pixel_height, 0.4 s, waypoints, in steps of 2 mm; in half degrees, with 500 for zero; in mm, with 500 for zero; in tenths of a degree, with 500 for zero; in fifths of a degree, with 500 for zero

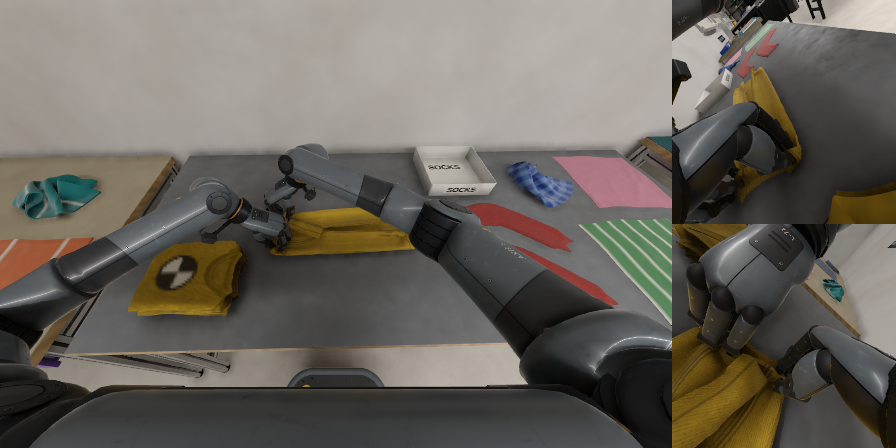R -167 538 456, 0 100 0, -100 0 -6, 6, tips 16 33 124, 24 53 125, 6 56 125, -13 57 121. L -170 538 343, 0 100 1, -100 0 -6, 2, tips 16 -37 124, 24 -57 125, 6 -56 125, -13 -57 121. Base. Head 0 52. Camera 1357, 0 79 62, 100 0 0

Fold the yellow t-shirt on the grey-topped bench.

R284215407499500500494t500501499i499494498m500491499r500492500 L276246407499500501498t501498500i499509499m500506500r500506500 B500500500 E500500
